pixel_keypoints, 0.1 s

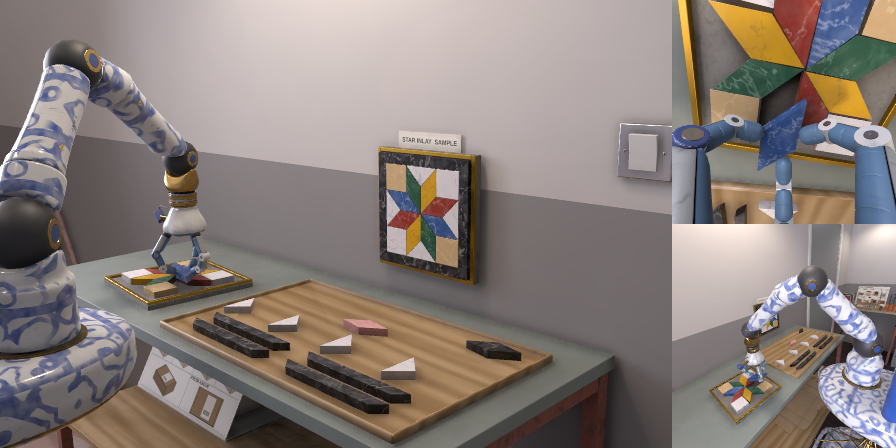R -324 106 1596, 2 98 21, 95 -8 30, 39, tips 0 -31 133, 22 13 132, -22 12 132. Base. Camera 491, -2 -98 -22

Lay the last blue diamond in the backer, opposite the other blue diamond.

R341491508334573510354569506t500504498i498496498m503497498 B500500500
